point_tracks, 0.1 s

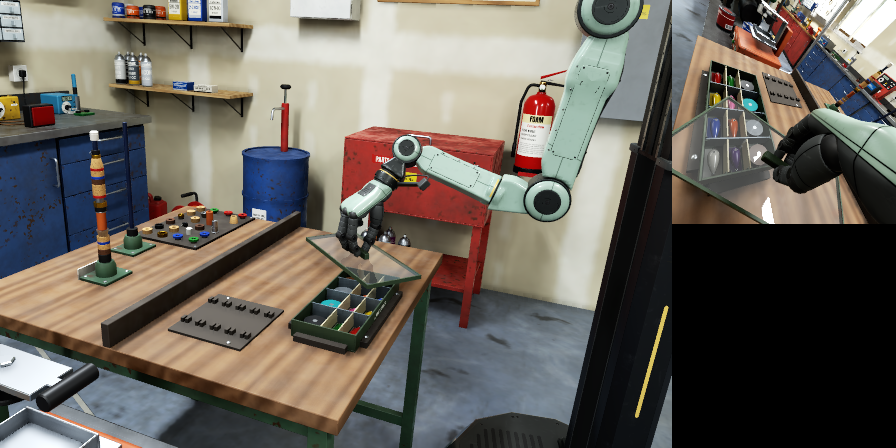R 61 58 1332, -5 94 33, -89 10 -44, 9, tips 19 45 149, 31 73 150, 8 73 149, -13 51 67. Base. Camera 562, 5 -95 -32
0: (363.4, 199.7, 1.293)
1: (365.1, 245.7, 1.338)
2: (354.8, 247.1, 1.325)
3: (0.019, 0.045, 0.149)
4: (0.031, 0.073, 0.150)
5: (0.008, 0.073, 0.149)
6: (-0.013, 0.051, 0.067)
base: (0.000, 0.000, 0.000)

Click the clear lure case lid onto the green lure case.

0: (361.8, 203.3, 1.255)
1: (362.1, 251.1, 1.296)
2: (354.2, 251.6, 1.291)
3: (0.021, 0.061, 0.143)
4: (0.029, 0.064, 0.148)
5: (0.008, 0.067, 0.147)
6: (-0.013, 0.051, 0.068)
